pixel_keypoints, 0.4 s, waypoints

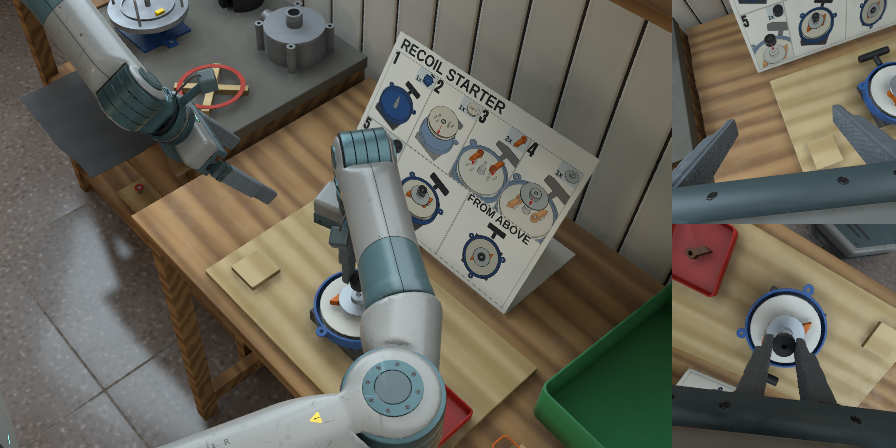R 37 82 1183, 1 64 77, -87 -37 32, 29. L -141 -91 1261, 52 30 80, 48 67 -57, 128. Base. Camera 1089, 0 -65 -76

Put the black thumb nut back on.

R524507508534589509509576505 L364373500433460500393374500 B500500500
